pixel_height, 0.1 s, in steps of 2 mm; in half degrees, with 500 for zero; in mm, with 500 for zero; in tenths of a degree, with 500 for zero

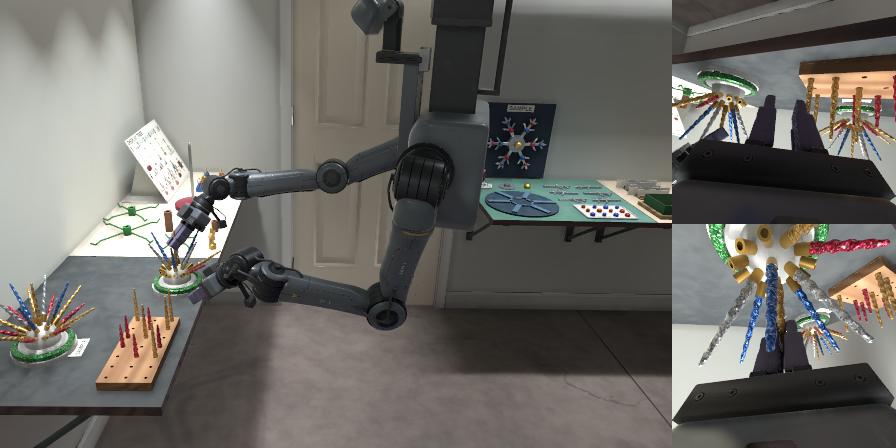R -455 690 1457, -55 69 -47, 66 0 -75, 9. L -339 739 1250, -68 64 35, -46 -1 -89, 23. Base. Camera 1594, 1 39 92, 100 -3 0

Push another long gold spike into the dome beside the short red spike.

R173244451500500499491 L186302428496487487500 B500500500
